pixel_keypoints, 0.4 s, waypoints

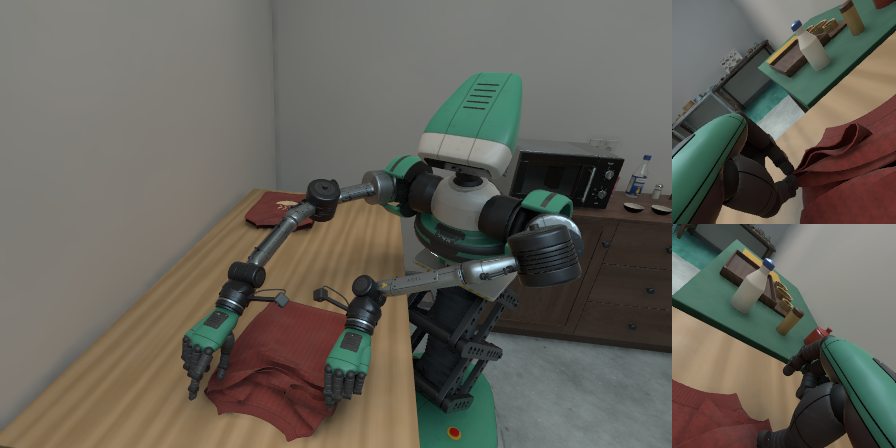R -248 306 696, -18 98 8, -32 2 -95, 44, tips 15 7 125, 15 87 126, 6 43 75, -10 40 66, -21 39 60. L -6 337 681, -16 98 10, 31 -5 95, 0, tips 15 -38 123, 17 -53 124, 7 -45 62, -10 -43 56, -22 -42 51. Base. Camera 1434, 4 -91 -42

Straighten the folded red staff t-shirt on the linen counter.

R381646500t500500500i500500500m500500500r500501500l500500500 L504670458497752477494762476t500494498i501506498m500500501r500500500l501501501 B500500500
